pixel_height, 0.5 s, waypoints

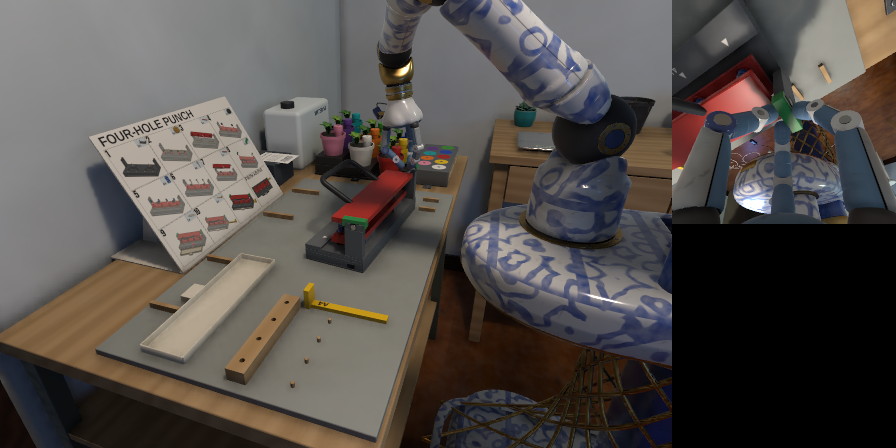R 161 320 946, 15 98 -8, 99 -15 5, 14, tips 0 -15 145, 17 9 146, -11 4 146. Base. Camera 453, -1 45 89, 100 3 0

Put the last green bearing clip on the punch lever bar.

R408163130501500502486t500502499i493497497m505499498 B500500500
